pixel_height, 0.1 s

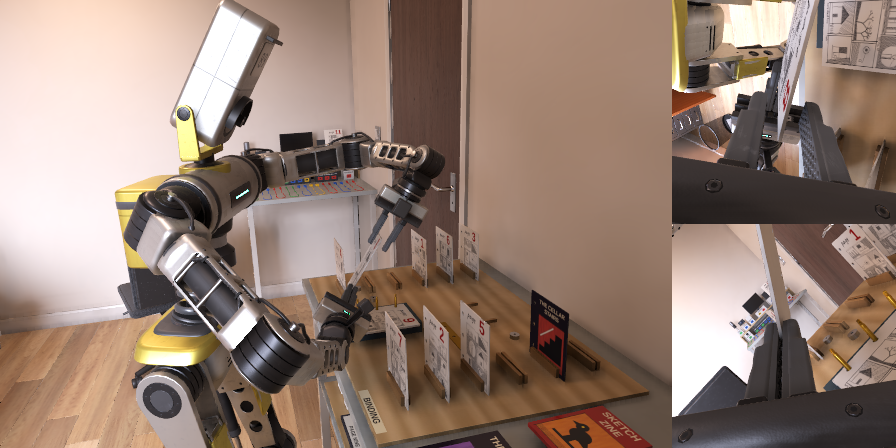R 10 456 1037, 23 -19 96, 84 53 -9, 1. L 79 350 1061, -54 84 -6, 84 53 -9, 26. Base. Camera 604, -1 27 96, 100 5 0

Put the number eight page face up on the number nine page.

R350290149500500500499 L379240256500500500500 B500500500
